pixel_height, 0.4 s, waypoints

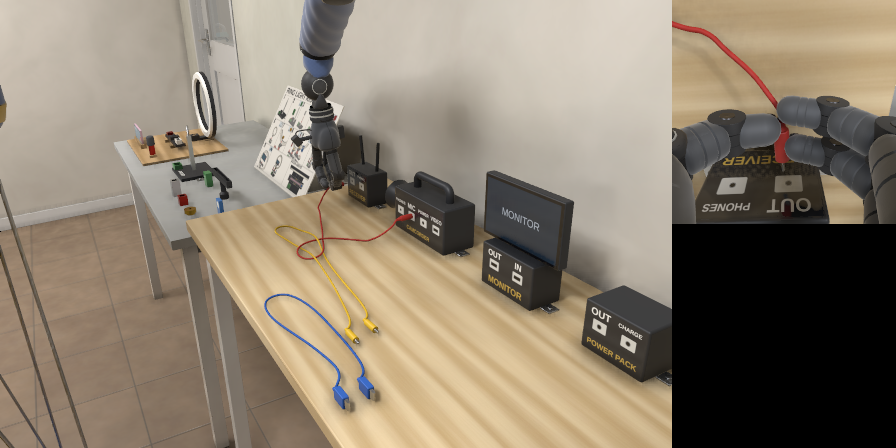R -37 511 1425, 8 100 2, -32 0 95, 0, tips 0 -14 159, 15 4 161, -15 12 161. Base. Camera 558, -2 40 92, 100 5 0

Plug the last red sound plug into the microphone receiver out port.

R332185047500499500500t500513492i500489493m500488493 B500500500
